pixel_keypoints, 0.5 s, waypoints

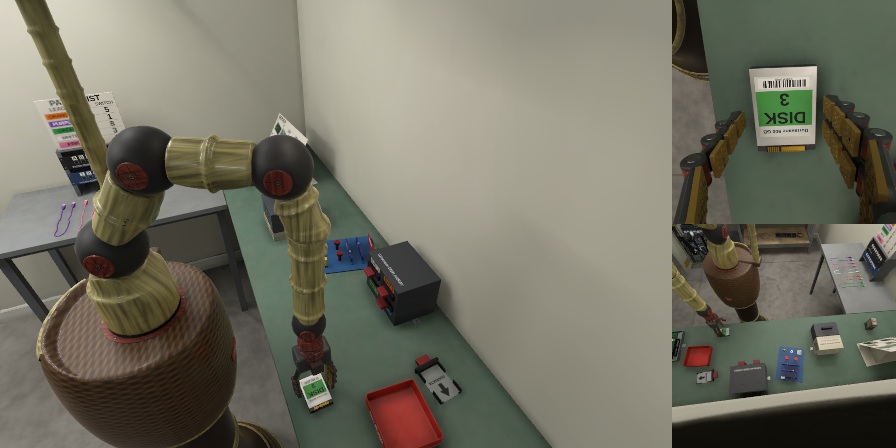R -61 456 1046, 1 80 60, 91 -26 32, 80. Base. Camera 1036, -2 -80 -60

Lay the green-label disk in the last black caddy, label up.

R477702501462749502495728502 B500500500
